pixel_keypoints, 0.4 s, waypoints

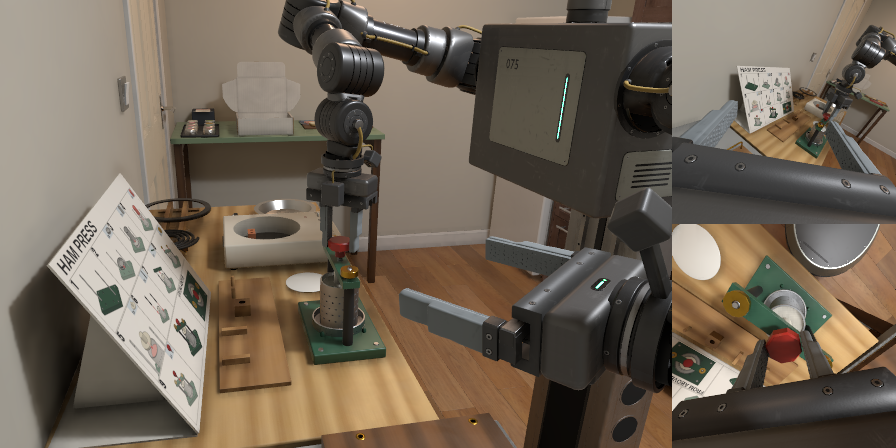R 8 30 929, -2 94 34, 90 16 -41, 41. L 101 42 434, -70 -19 69, 71 -31 63, 110. Camera 1364, 2 -94 -34

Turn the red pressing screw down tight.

R505424500485519502522530497 L779646500
